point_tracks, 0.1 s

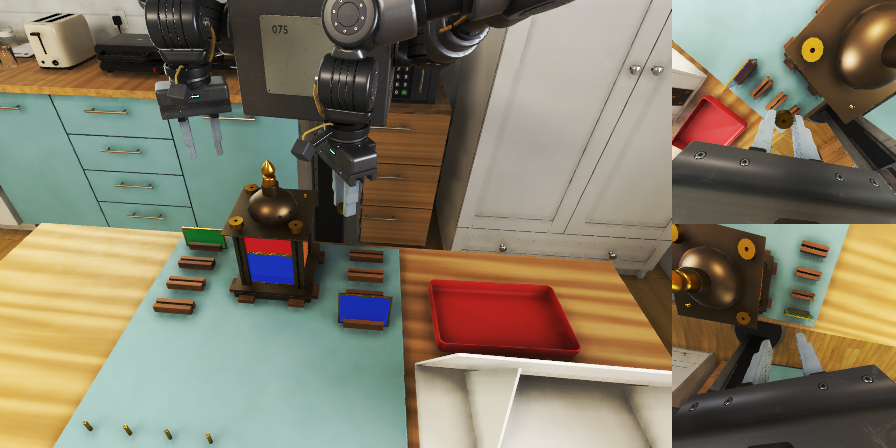R -237 -135 715, -2 78 63, -94 20 -27, 34. L 15 -35 681, -1 78 63, -47 -56 68, 24. Base. Camera 610, 1 -78 -63
0: (190.1, 82.0, 0.640)
1: (219.7, 146.1, 0.723)
2: (188.8, 150.5, 0.708)
10: (345.7, 139.3, 0.605)
11: (337.7, 196.1, 0.696)
12: (350.0, 209.4, 0.666)
base: (0.000, 0.000, 0.000)

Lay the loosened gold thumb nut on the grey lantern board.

0: (218.1, 93.0, 0.656)
1: (244.2, 153.6, 0.741)
2: (215.3, 160.1, 0.721)
10: (365.8, 162.2, 0.580)
11: (356.1, 219.7, 0.668)
12: (367.2, 231.6, 0.643)
